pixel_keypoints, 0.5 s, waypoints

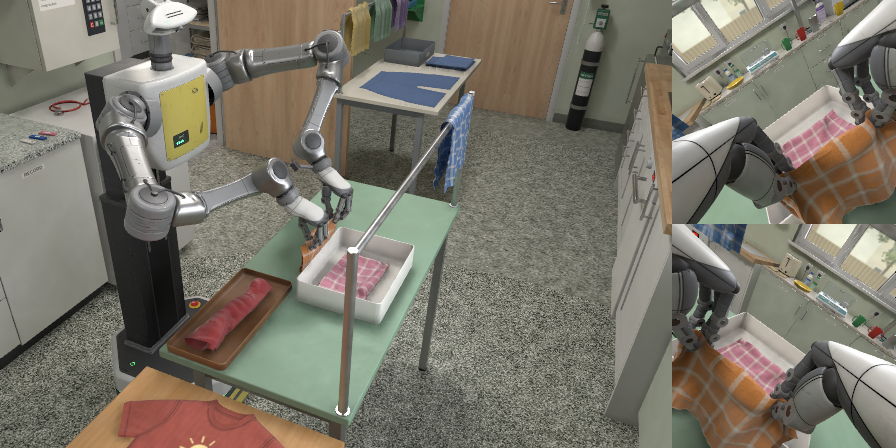R -61 47 1624, 0 82 58, 95 17 -25, 0, tips 17 39 134, 27 52 135, 8 53 136, -12 51 132. L -4 -20 1740, -6 90 44, -87 -26 41, 0, tips 17 -40 134, 25 -56 136, 6 -56 135, -11 -51 132. Base. Camera 1847, 4 -86 -51

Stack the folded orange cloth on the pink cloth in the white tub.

R514518500510569500517570500t503529488i494484492m497489494r500500500 L535477500529530501535533501t503471487i496519492m500510495r500500500 B500500500
